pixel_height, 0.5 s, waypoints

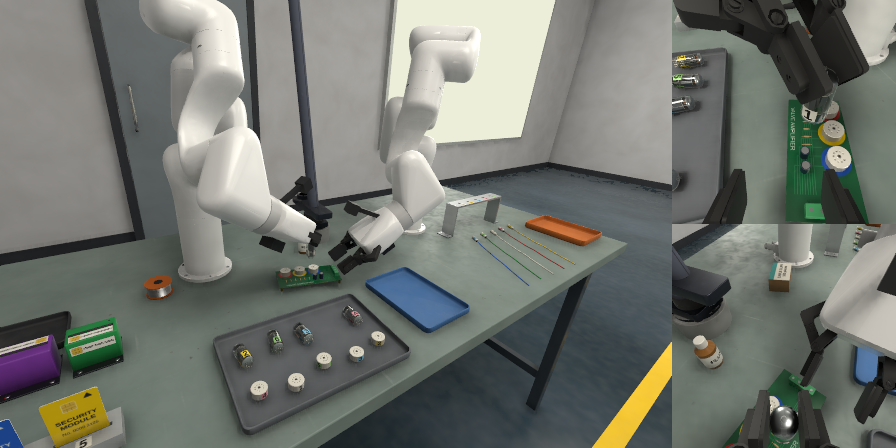R -50 306 660, 49 57 66, 80 0 -59, 21. L 31 362 668, -78 57 -28, -34 1 94, 55. Camera 433, 2 38 92, 100 -4 0

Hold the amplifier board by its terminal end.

R309234115500493500479 L346249071501504499500
